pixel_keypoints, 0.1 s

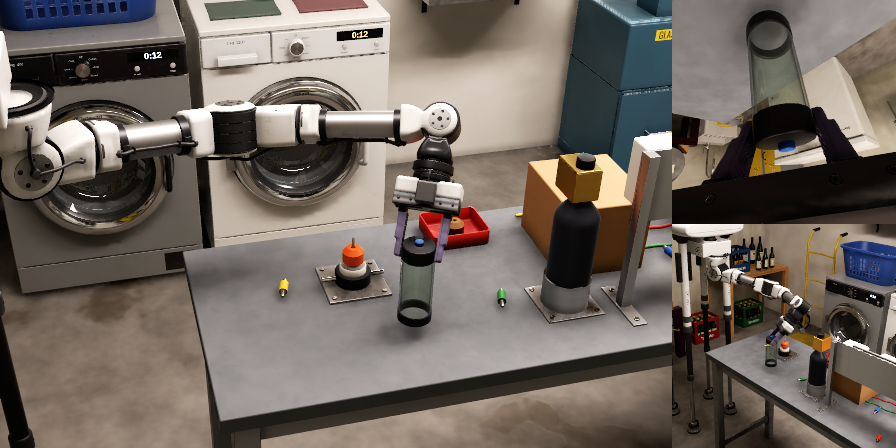R 138 47 1583, -18 97 -13, 96 15 -23, 58. Base. Camera 1029, 0 -85 -52

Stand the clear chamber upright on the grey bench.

R592448504561546504601556505 B500500500
